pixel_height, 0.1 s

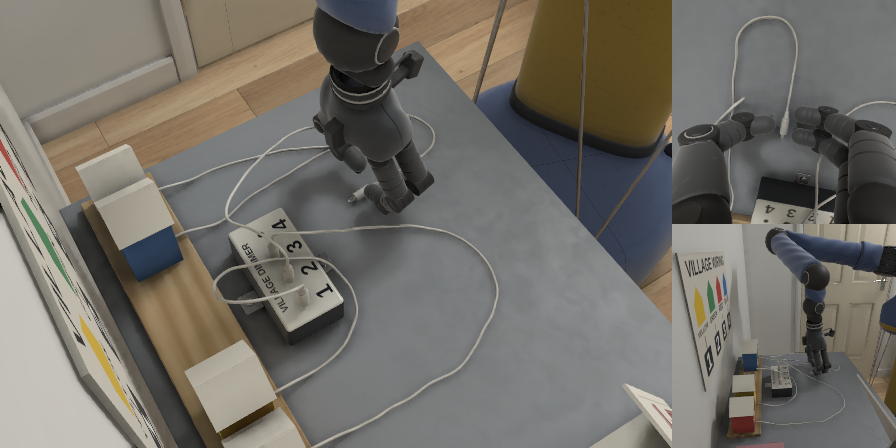R 31 790 539, 7 99 7, 67 0 -74, 19, tips 0 -22 159, 15 20 160, -15 20 160. Camera 813, -1 86 51, 100 1 0

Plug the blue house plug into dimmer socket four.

R370183011499496501500t500499500i500500500m500500499
